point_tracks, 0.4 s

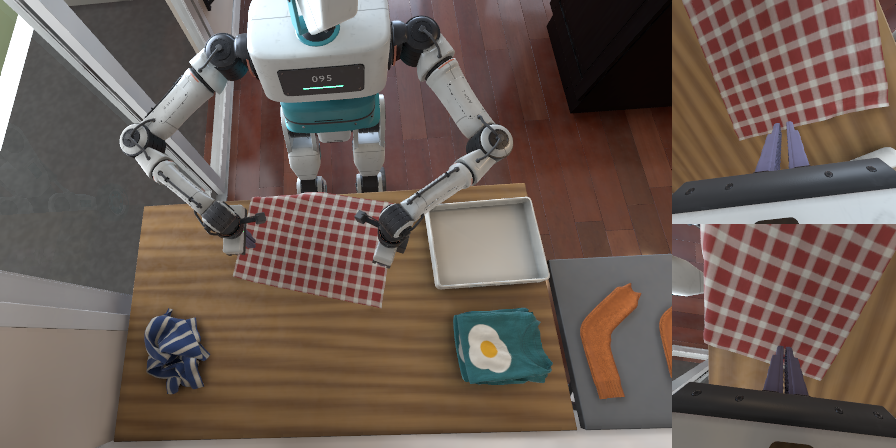R -260 58 1111, 7 29 95, 4 96 -29, 4. L 136 101 1051, 1 42 91, 35 -85 39, 11. Base. Camera 1899, -7 -30 -95
0: (237.0, 231.5, 0.997)
1: (249.9, 238.3, 1.115)
2: (249.7, 245.8, 1.108)
10: (387.3, 242.5, 0.942)
11: (383.8, 253.3, 1.057)
12: (380.5, 262.8, 1.044)
base: (0.000, 0.000, 0.000)

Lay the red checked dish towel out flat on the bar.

0: (228.3, 249.7, 0.991)
1: (243.0, 254.5, 1.109)
2: (241.1, 263.2, 1.101)
10: (379.4, 273.5, 0.938)
11: (377.5, 279.6, 1.053)
12: (375.5, 288.6, 1.043)
